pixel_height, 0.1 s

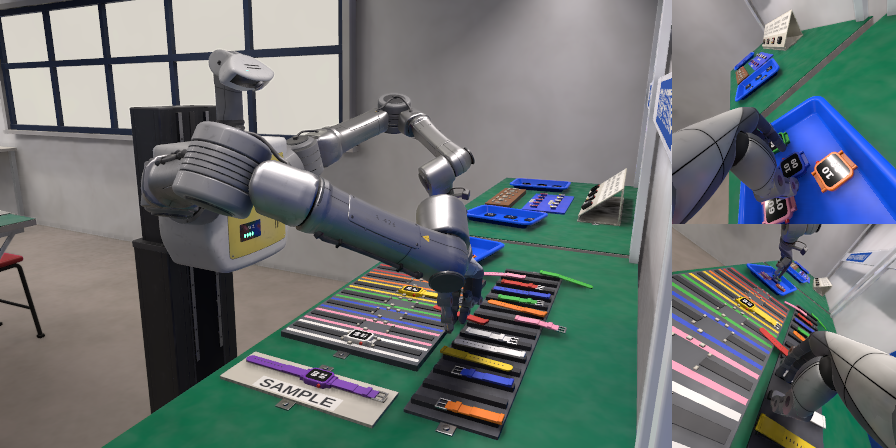R 207 398 873, 2 100 3, 55 -3 84, 29, tips 15 28 134, 26 73 136, 7 73 135, -11 43 71. L 336 419 1446, 0 100 0, -59 0 -81, 28, tips 14 -20 134, 16 -82 136, 6 -47 80, -11 -43 71. Base. Camera 444, 0 24 97, 100 1 0

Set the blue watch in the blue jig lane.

R457331041497501502501t500500501m500500500r500500500 L454241025500500500501t500500500i500500500m500500500r501500500 B500500500
